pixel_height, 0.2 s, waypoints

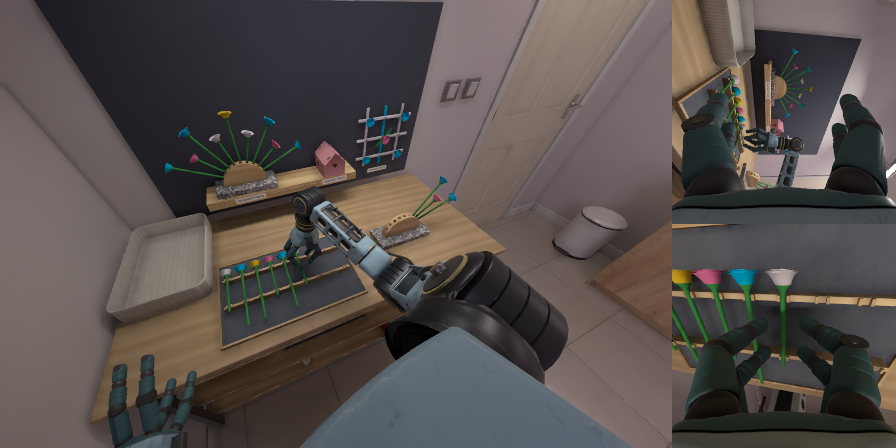R -111 579 456, -18 98 -8, 90 20 38, 31, tips 18 -24 132, 19 24 132, -19 23 131, -19 -23 131. L -301 455 100, -34 -6 94, -4 -100 -8, 112, tips 19 66 131, 19 -66 131, -19 -66 131, -19 66 131. Base. Head -47 43. Camera 652, 0 69 73, 100 0 0

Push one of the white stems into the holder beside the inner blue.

R300259060500500500489t500506500i500494500m500495500r500506500 L159376197 B500500500 E500500
